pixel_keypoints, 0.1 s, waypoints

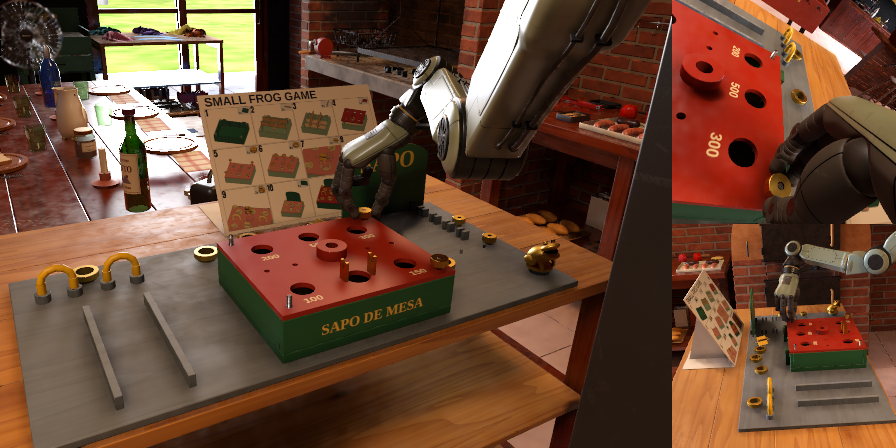R 54 -30 1118, -3 92 40, -99 2 -12, 22, tips 19 36 149, 31 77 150, 8 76 150, -13 48 80. Base. Camera 522, 3 -92 -39

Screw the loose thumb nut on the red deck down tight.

R531381499534475497521474502t501510498i499497499m500496498r500500497 B501500500
